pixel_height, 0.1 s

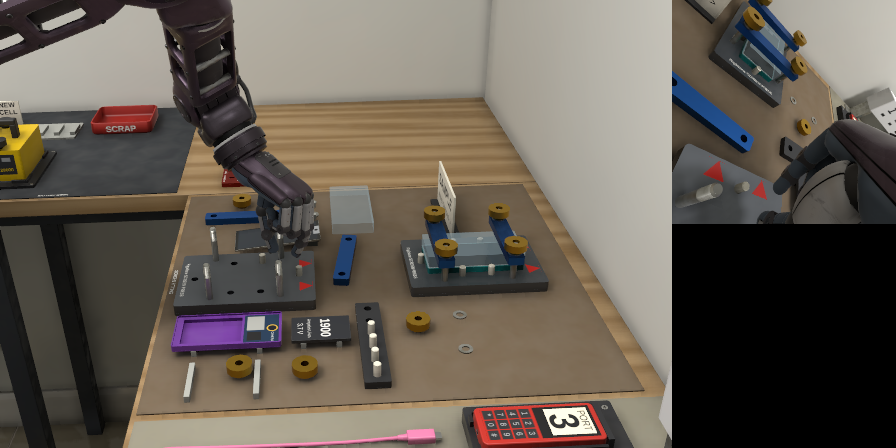R -71 477 824, -6 98 -19, 94 -1 -33, 8, tips 13 24 105, 13 54 106, 6 36 61, -8 34 55, -18 33 48. Base. Camera 537, -1 48 88, 100 2 0

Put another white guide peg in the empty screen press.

R319261065500481501499t500501500i500500500m500500500r500500500l501499502 B500500500
